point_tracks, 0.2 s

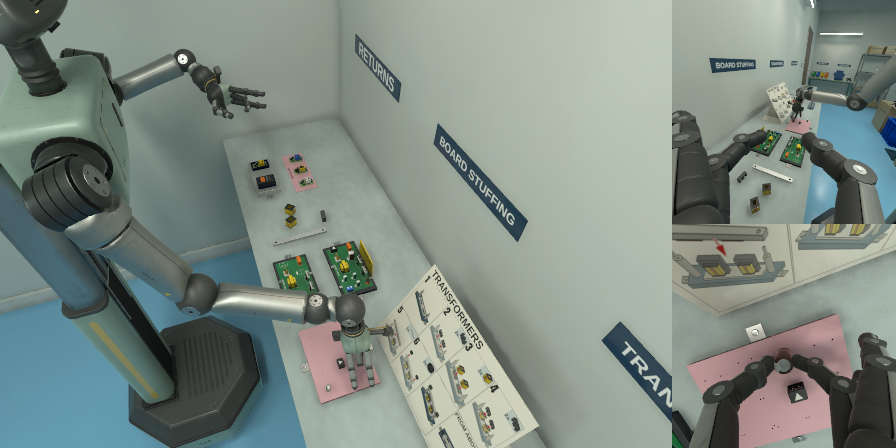R 65 359 1143, 14 67 73, 7 73 -68, 17, tips 0 -19 145, 23 87 141, 0 16 146, -23 88 141. L -313 -358 1311, 62 63 -47, -78 46 -42, 39, tips 0 29 145, 23 -99 132, 0 -28 146, -23 -99 132. Base. Camera 1125, 0 -68 -73
0: (353.7, 331.6, 1.056)
1: (357.7, 346.0, 1.156)
2: (359.2, 358.4, 1.131)
3: (0.000, -0.019, 0.145)
4: (0.023, 0.087, 0.141)
5: (0.000, 0.016, 0.146)
6: (-0.023, 0.088, 0.141)
10: (218.4, 92.5, 1.367)
11: (228.6, 113.9, 1.298)
12: (245.0, 107.4, 1.323)
13: (0.000, 0.029, 0.145)
14: (0.023, -0.099, 0.132)
15: (0.000, -0.028, 0.146)
16: (-0.023, -0.099, 0.132)
base: (0.000, 0.000, 0.000)

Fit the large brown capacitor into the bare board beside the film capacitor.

0: (353.7, 331.5, 1.055)
1: (358.0, 348.3, 1.150)
2: (358.9, 355.7, 1.135)
3: (0.000, -0.010, 0.142)
4: (0.023, 0.083, 0.143)
5: (0.000, 0.002, 0.142)
6: (-0.023, 0.089, 0.140)
10: (218.4, 92.5, 1.367)
11: (228.5, 113.9, 1.298)
12: (245.0, 107.4, 1.323)
13: (0.000, 0.030, 0.145)
14: (0.023, -0.103, 0.128)
15: (0.000, -0.027, 0.146)
16: (-0.023, -0.103, 0.128)
